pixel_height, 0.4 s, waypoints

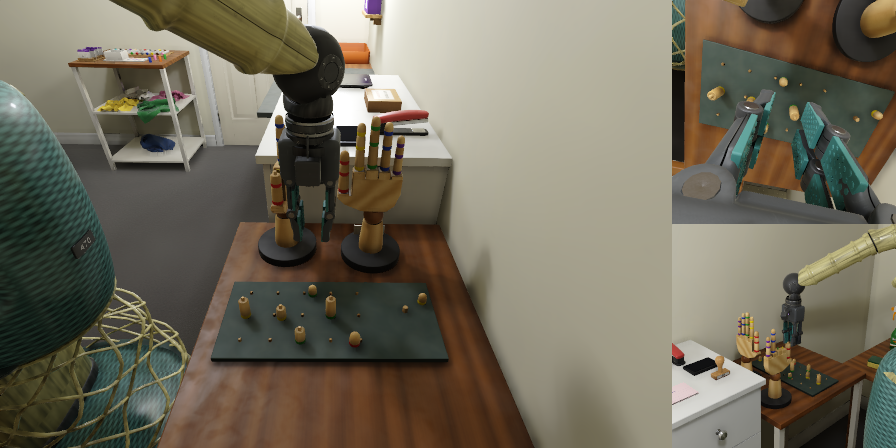R -31 321 447, 0 100 0, 100 0 -3, 30. Base. Camera 506, 1 58 81, 100 -2 0

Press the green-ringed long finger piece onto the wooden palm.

R329289092500500499500 B500500500
